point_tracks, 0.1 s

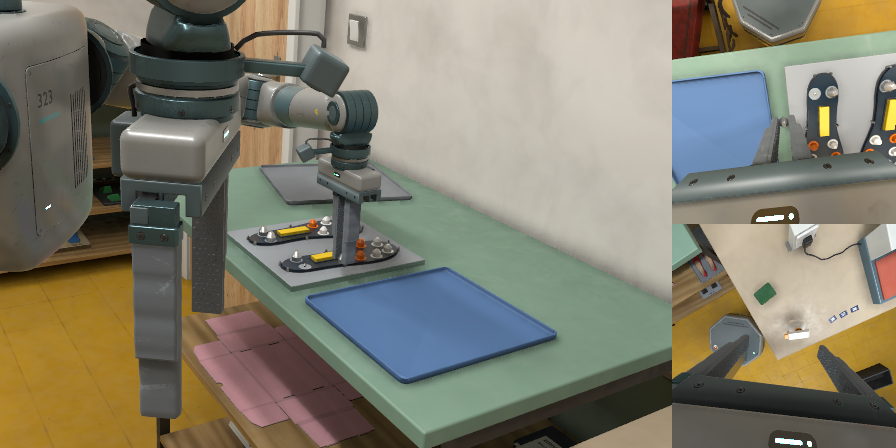R -105 82 535, -7 93 36, -5 35 -93, 128. L 14 54 1361, -5 93 35, -56 -32 77, 17. Base. Camera 595, 7 -93 -36
0: (186.6, 177.3, 0.492)
1: (208.2, 293.4, 0.604)
2: (158.0, 400.2, 0.466)
10: (346.8, 189.5, 1.318)
11: (337.1, 249.6, 1.375)
12: (348.9, 256.9, 1.346)
base: (0.000, 0.000, 0.000)

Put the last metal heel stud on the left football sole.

0: (186.5, 177.1, 0.492)
1: (208.1, 293.5, 0.604)
2: (157.9, 399.9, 0.466)
10: (317.6, 185.6, 1.344)
11: (309.9, 246.5, 1.393)
12: (318.0, 249.7, 1.381)
